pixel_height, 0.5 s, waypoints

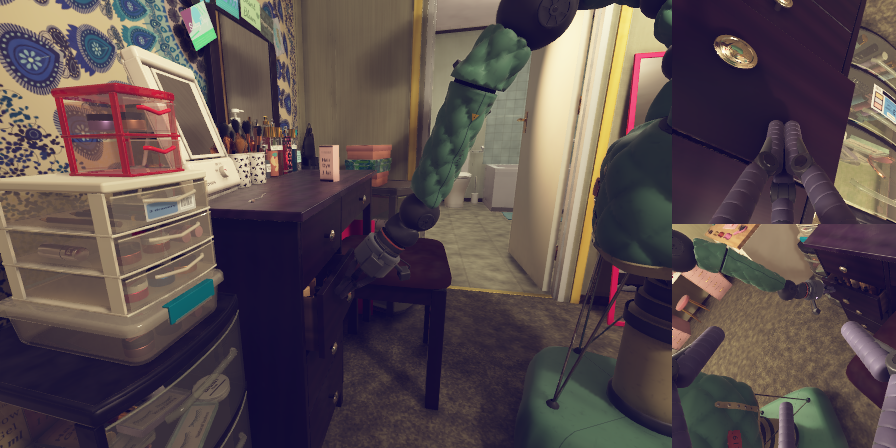R 380 -109 970, -52 41 -75, -80 8 60, 102. L 7 318 655, -63 76 17, 51 57 -65, 2. Camera 423, 0 24 97, 100 2 0

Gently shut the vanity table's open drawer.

R468100532500500500501 L324288106500500503498
